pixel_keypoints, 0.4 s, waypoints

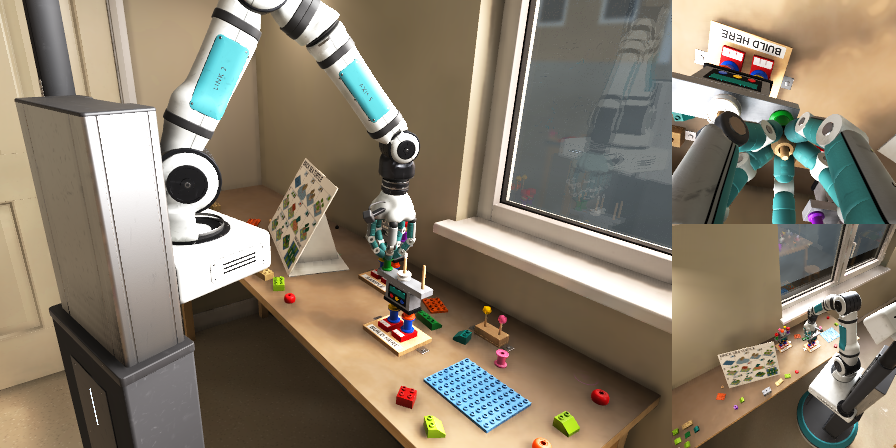R 122 63 1043, -4 91 41, 4 -41 91, 16, tips 0 -16 146, 15 -5 146, 9 12 146, -9 13 146, -15 -5 146. Base. Camera 619, 1 -94 -35

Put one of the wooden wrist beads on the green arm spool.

R556468500551545497550533503t500499500i501500500m500501500r500501500l499500501 B500500500
